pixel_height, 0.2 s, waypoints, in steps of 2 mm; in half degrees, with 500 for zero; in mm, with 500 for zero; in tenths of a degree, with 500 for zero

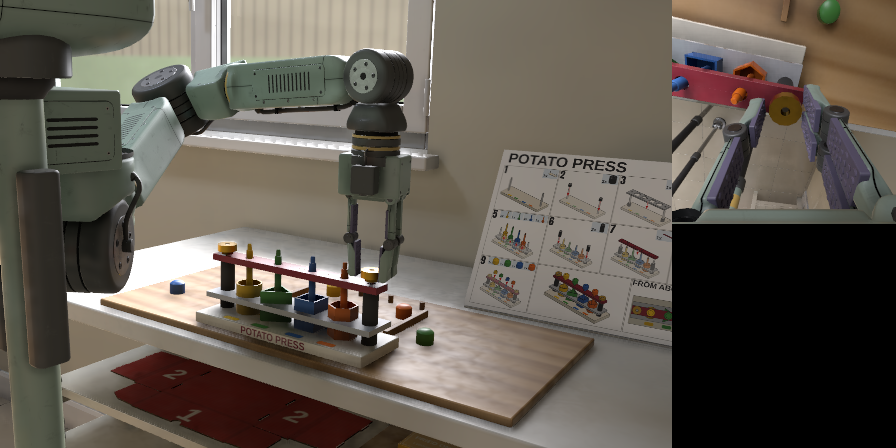R 54 241 951, 0 100 0, 92 0 -39, 34. Base. Camera 1184, 1 19 98, 100 -3 0

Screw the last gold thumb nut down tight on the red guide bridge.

R370263471500441500500 B500500500
